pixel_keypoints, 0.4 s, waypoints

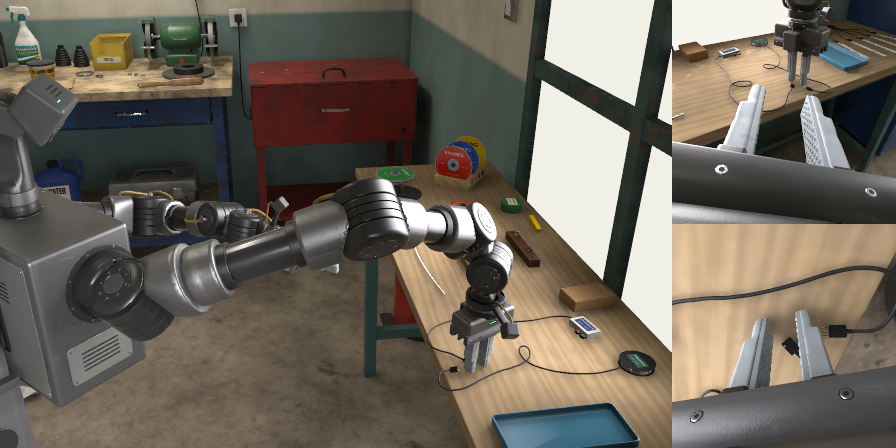R 261 257 1269, -1 88 47, -85 24 -47, 21. L 2 71 1339, 92 27 -29, -40 59 -70, 32. Camera 793, -1 -90 -43

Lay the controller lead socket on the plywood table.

R640585465654658468636674470 L446527500495565500505540500
